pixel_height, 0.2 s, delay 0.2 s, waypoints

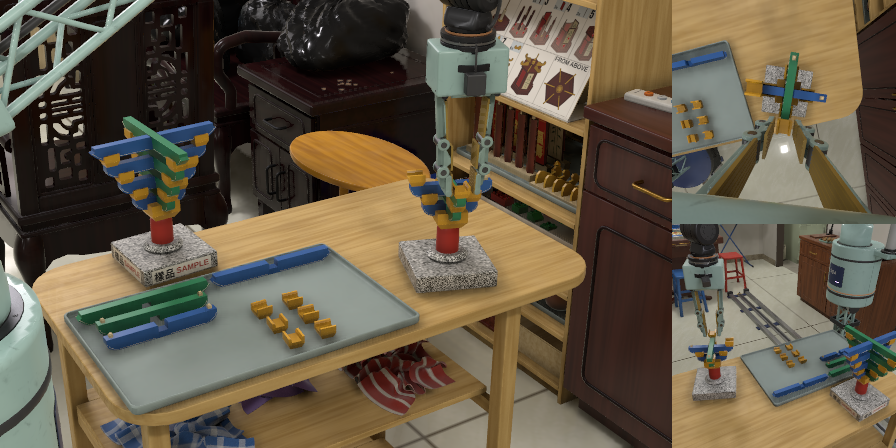R 211 708 1670, 0 100 0, 99 0 17, 36. Base. Camera 923, 0 43 90, 100 1 0

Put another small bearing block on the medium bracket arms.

R460170230500500500501 B500500500
